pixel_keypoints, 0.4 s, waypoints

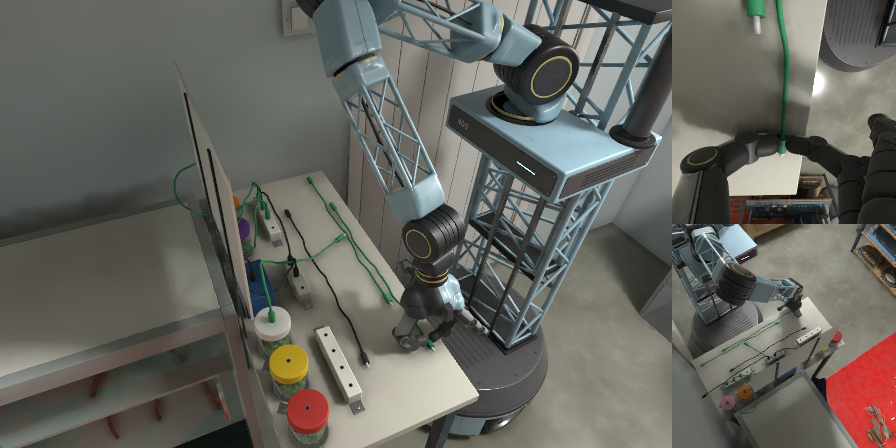R 192 242 962, 8 82 57, 92 -28 27, 6, tips 0 -17 158, 30 110 168, 0 12 160, -30 113 167. Camera 1678, 1 -74 -67

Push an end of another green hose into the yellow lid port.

R594604492588669493595664491t500511494i500497502m500483490r500501499
